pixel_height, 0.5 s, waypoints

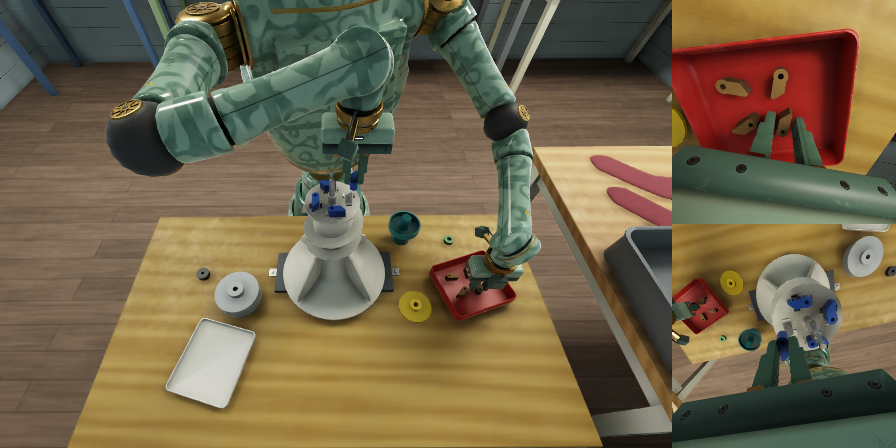R 30 422 414, -1 100 0, -100 -1 0, 13. L 370 768 355, 1 100 1, 100 -1 -1, 23. Base. Camera 794, -1 81 59, 100 1 0

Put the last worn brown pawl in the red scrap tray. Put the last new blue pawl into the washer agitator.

R349184347500498500487 L479279068500500500497 B500500500
